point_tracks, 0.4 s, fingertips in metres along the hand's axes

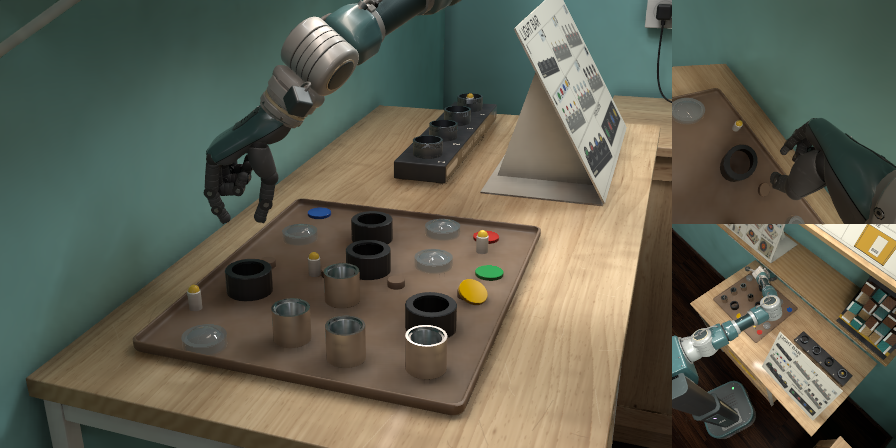R -120 -14 1074, 2 91 41, -100 1 5, 17, tips 15 24 124, 15 69 125, 6 44 74, -10 40 66, -21 39 59. Base. Camera 494, -3 -92 -39
0: (234.0, 120.8, 1.025)
1: (255.3, 211.6, 1.073)
2: (226.4, 211.8, 1.074)
3 thumb: (0.015, 0.024, 0.124)
4 index: (0.015, 0.069, 0.125)
5 middle: (0.006, 0.044, 0.074)
6 ring: (-0.010, 0.040, 0.066)
7 little: (-0.021, 0.039, 0.059)
base: (0.000, 0.000, 0.000)

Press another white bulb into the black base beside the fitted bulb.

0: (186.1, 155.7, 0.960)
1: (211.2, 249.6, 1.011)
2: (179.8, 253.1, 1.003)
5 middle: (0.006, 0.043, 0.074)
base: (0.000, 0.000, -0.001)
